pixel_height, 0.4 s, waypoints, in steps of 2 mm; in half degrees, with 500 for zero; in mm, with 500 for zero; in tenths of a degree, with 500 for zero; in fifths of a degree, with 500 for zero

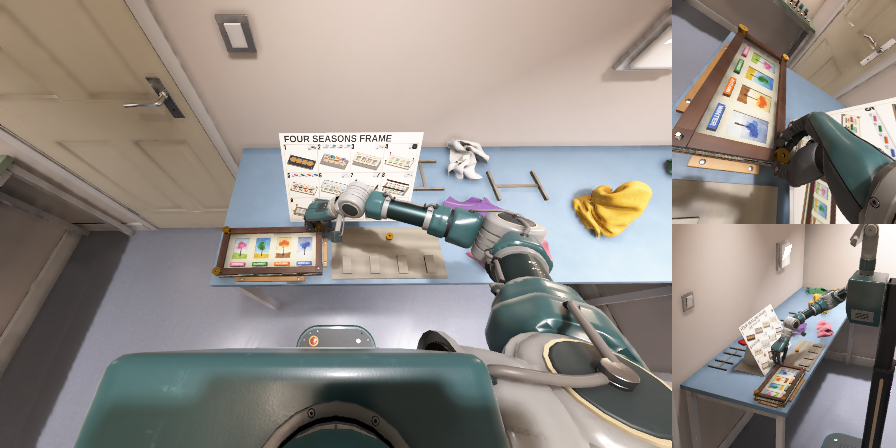R -57 662 335, -1 100 1, -95 -1 30, 22, tips 15 29 124, 23 65 125, 4 66 126, -10 41 66, -22 39 60. Base. Head 0 62. Camera 1495, 0 88 47, 100 0 0

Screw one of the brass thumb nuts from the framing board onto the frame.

R319227416500459499508t500496500i500503500m501503498r500500500l500500500 B500500500
